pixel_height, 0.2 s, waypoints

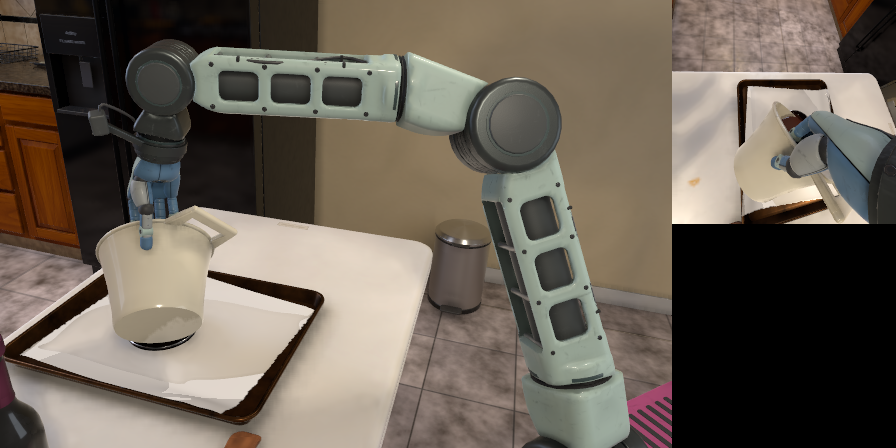R -240 341 646, 11 84 -53, -48 51 71, 0, tips 13 35 104, 17 47 105, 3 41 106, -10 42 100, -24 42 92. Camera 554, 1 43 90, 100 -3 0

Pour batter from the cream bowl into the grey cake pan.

R145241214504500501500t500526485i500481490m501495498r500499500l500498499
